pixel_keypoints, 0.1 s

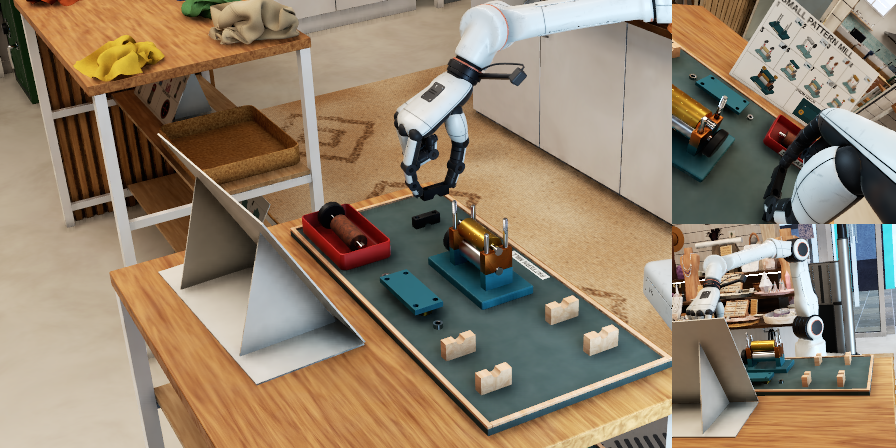R 176 -75 2021, 7 89 46, -90 25 -36, 27, tips 21 33 176, 22 100 178, 9 62 90, -14 59 81, -31 59 73. Camera 994, -8 -88 -46

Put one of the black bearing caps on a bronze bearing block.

R597316479607407478592414481t502517496i502483496m500501500r500501499l500500499
